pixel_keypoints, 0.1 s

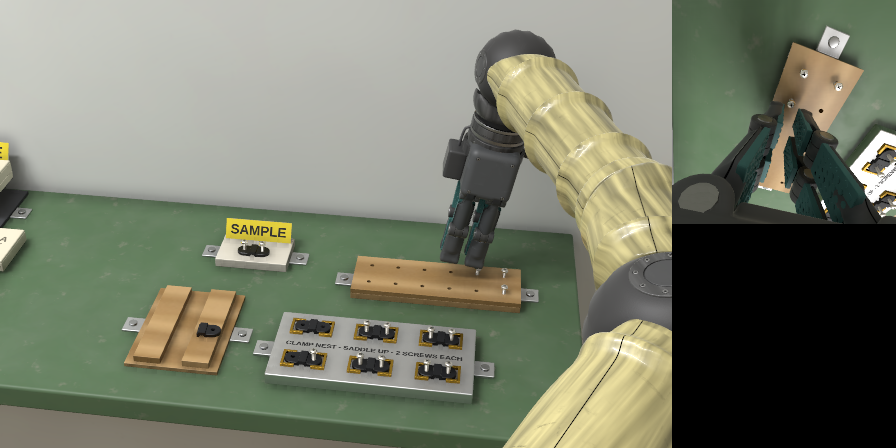R 153 26 1222, -17 82 54, -10 53 -84, 13. Camera 1533, 0 -84 -54

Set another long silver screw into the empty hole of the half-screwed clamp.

R652407501
